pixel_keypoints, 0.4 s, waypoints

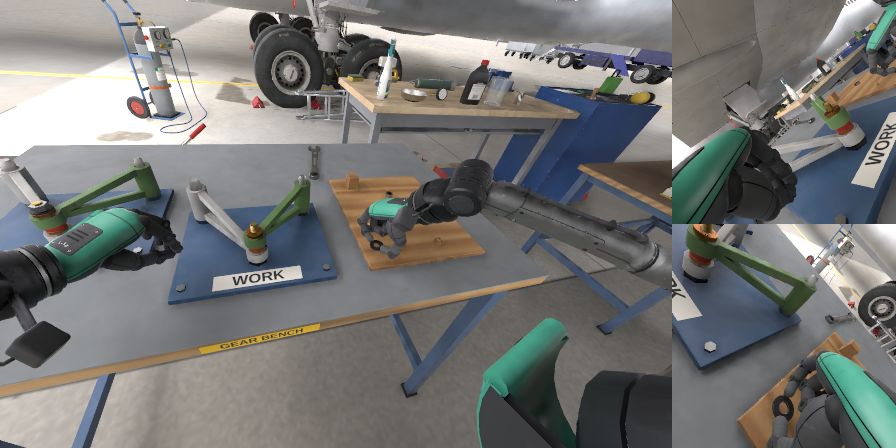R 82 46 516, -10 76 64, -62 -55 56, 13, tips 17 27 107, 18 65 108, 6 44 65, -10 42 58, -22 41 53. L -266 41 405, 14 28 95, -38 90 -21, 0, tips 15 -41 123, 21 -51 125, 4 -50 125, -12 -51 122, -27 -53 110. Base. Head -31 30. Camera 373, 11 -76 -64

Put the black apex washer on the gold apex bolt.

R479412342479507375471498360t500504498i500495499m500500500r500500500l500500501 L256508500t501497499i500502499m500500500r500500500l500500500 B500500500
